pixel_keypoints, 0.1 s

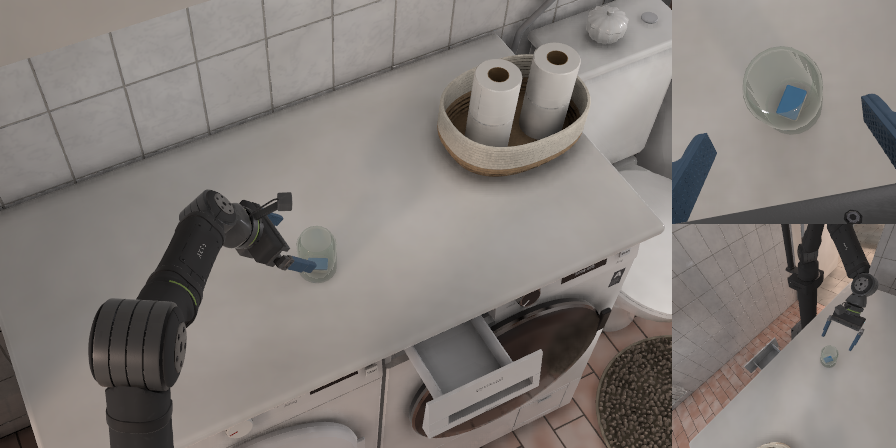R -79 33 1618, 55 19 81, 52 68 -51, 110. Camera 1441, -1 -59 -80

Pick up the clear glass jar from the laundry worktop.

R421525524447500521483578521
